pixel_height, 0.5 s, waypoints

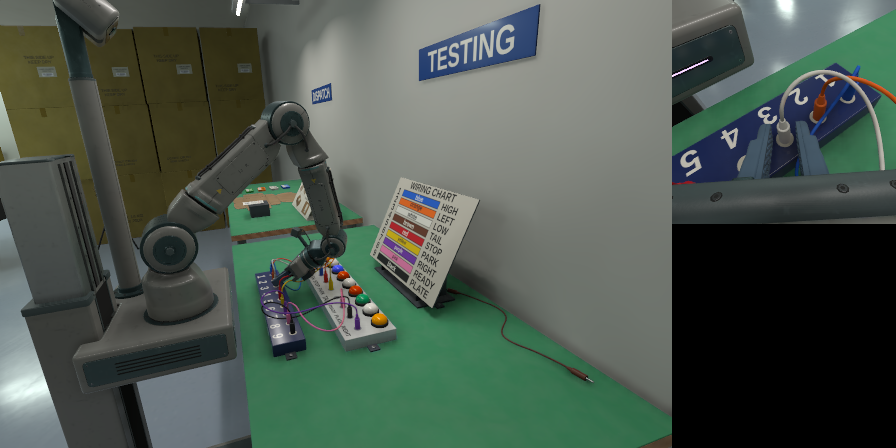R -202 461 1012, -80 57 21, 25 -1 97, 22. Base. Camera 514, -2 28 96, 100 6 0

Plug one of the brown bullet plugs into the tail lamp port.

R281275066500500500505
